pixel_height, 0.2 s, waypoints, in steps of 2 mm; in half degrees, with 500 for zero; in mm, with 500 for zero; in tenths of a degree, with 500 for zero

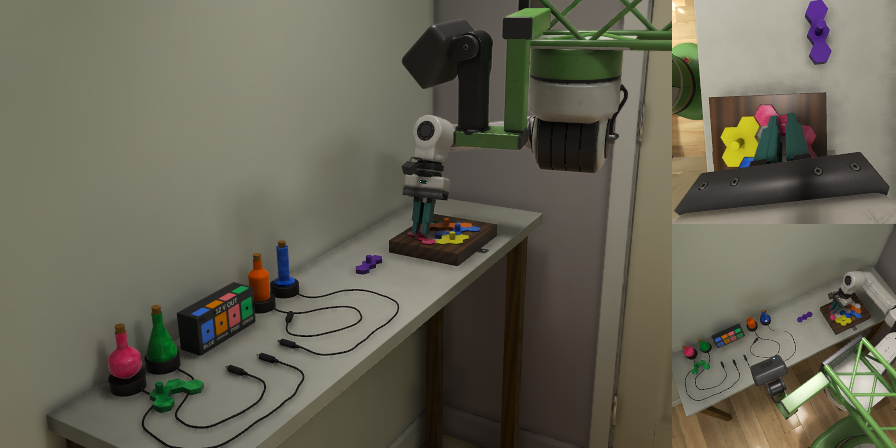R 172 631 1713, -16 93 -33, -90 0 44, 12. Base. Camera 1484, -1 34 94, 100 4 0

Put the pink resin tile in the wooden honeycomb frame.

R420229426500500500507 B500500500
